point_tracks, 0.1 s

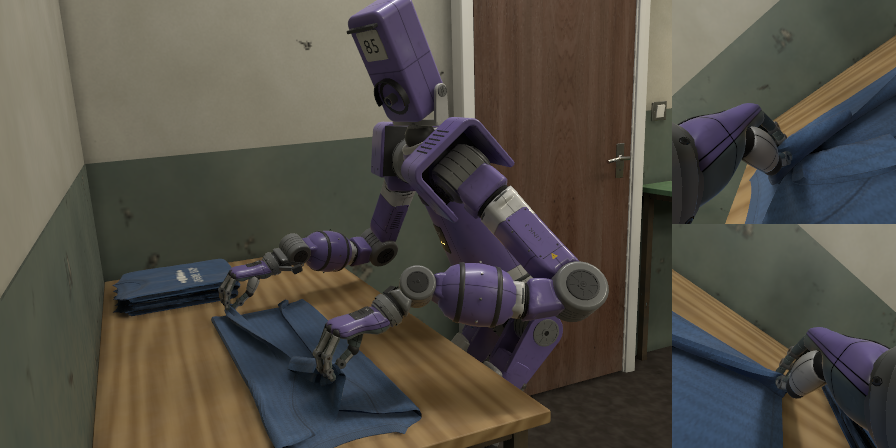R -272 214 1539, -40 92 3, -85 -35 -39, 0, tips 16 43 122, 22 58 126, 4 57 125, -13 53 121. L -8 271 1089, -32 95 6, 88 28 38, 0, tips 17 -44 121, 21 -59 125, 5 -58 124, -13 -55 122. Base. Camera 1361, -7 -97 -21
0: (249.1, 262.7, 1.535)
1: (234.7, 305.9, 1.543)
2: (227.7, 303.6, 1.535)
3: (0.016, 0.043, 0.122)
4: (0.022, 0.058, 0.126)
5: (0.004, 0.057, 0.125)
6: (-0.013, 0.053, 0.121)
10: (351.4, 308.6, 1.082)
11: (335.3, 370.2, 1.093)
12: (325.7, 368.3, 1.085)
13: (0.017, -0.044, 0.121)
14: (0.021, -0.059, 0.125)
15: (0.005, -0.058, 0.124)
16: (-0.013, -0.055, 0.122)
base: (0.000, 0.000, 0.000)

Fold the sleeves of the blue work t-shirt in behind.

0: (251.1, 264.1, 1.538)
1: (236.2, 307.1, 1.545)
2: (229.2, 304.7, 1.537)
3: (0.017, 0.057, 0.116)
4: (0.020, 0.045, 0.121)
5: (0.005, 0.053, 0.122)
10: (355.5, 313.3, 1.086)
11: (338.5, 374.6, 1.097)
12: (329.0, 372.5, 1.089)
13: (0.017, -0.056, 0.116)
14: (0.020, -0.048, 0.121)
15: (0.004, -0.055, 0.123)
